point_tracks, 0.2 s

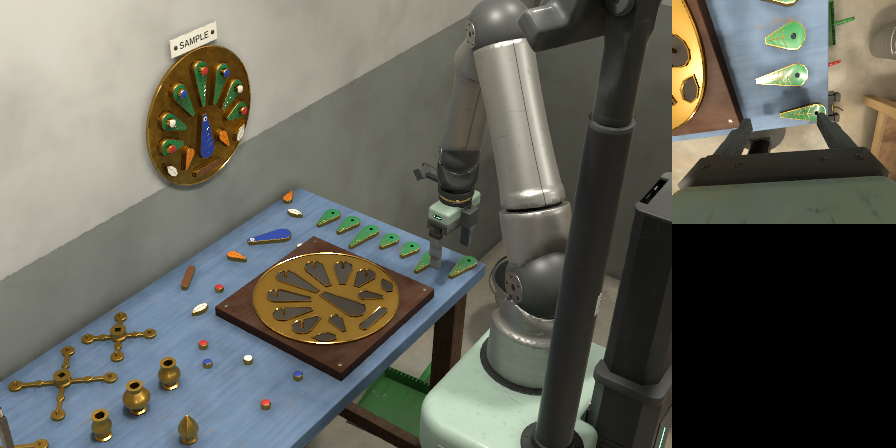R 227 53 1845, 0 83 55, 65 -42 63, 93. Camera 1124, 0 -83 -55
0: (454.3, 198.3, 1.779)
1: (433.1, 262.4, 1.809)
2: (466.0, 237.5, 1.881)

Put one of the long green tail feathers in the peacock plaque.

0: (459.4, 193.2, 1.781)
1: (437.9, 257.3, 1.812)
2: (471.0, 232.8, 1.882)
